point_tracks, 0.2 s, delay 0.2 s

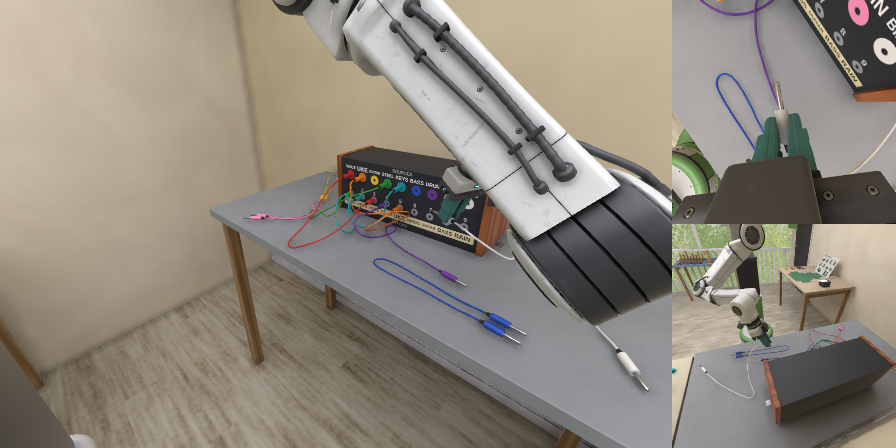R 252 -22 685, -12 65 75, 93 -19 31, 12. Base. Camera 1289, -3 -89 -45
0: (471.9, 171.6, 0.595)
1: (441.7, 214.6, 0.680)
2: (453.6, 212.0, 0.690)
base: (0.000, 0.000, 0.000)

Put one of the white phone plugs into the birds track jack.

0: (416.8, 170.0, 0.675)
1: (408.9, 206.6, 0.769)
2: (417.2, 207.0, 0.764)
